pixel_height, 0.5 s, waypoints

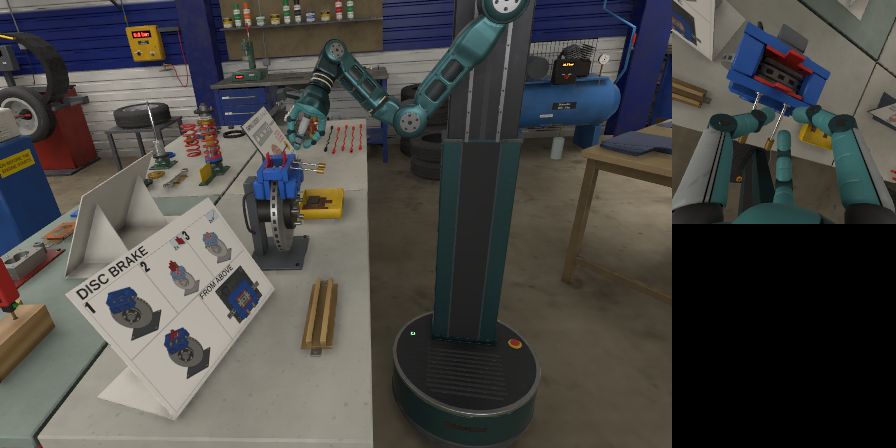R -121 306 1126, -42 90 13, 14 -7 99, 26, tips 0 -21 152, 18 10 152, -18 11 152. Base. Camera 656, -3 45 89, 100 6 0

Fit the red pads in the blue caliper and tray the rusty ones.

R325146330530447555499t500500500i500500500m500500500
